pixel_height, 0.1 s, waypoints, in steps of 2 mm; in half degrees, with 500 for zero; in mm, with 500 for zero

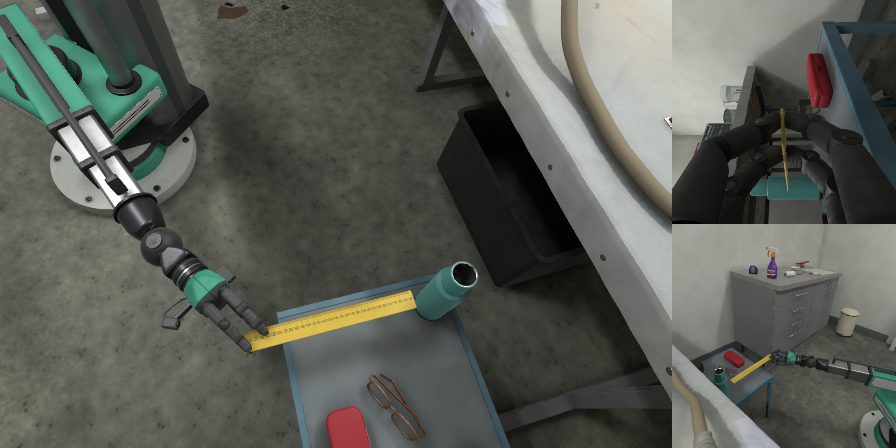R -100 678 108, 75 -2 -66, 1 100 -1, 0, tips 18 -6 145, 18 6 146, -18 6 146, -18 -6 146. Camera 1200, 5 90 43, 100 -6 0

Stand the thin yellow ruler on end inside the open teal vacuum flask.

R251334274501500501500t500531479i500456464m500456463r500544464
